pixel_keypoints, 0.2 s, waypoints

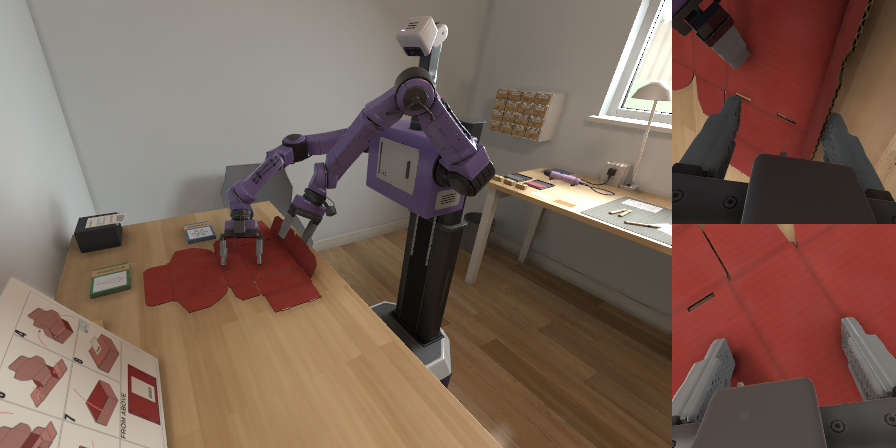R -284 112 990, 5 98 -20, -99 3 -13, 94. L -129 38 1004, -47 87 16, 74 28 62, 71. Base. Camera 579, 3 -89 -45

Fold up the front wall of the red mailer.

R406499502427556505385559503 L471468495462524489441513494 B500500500
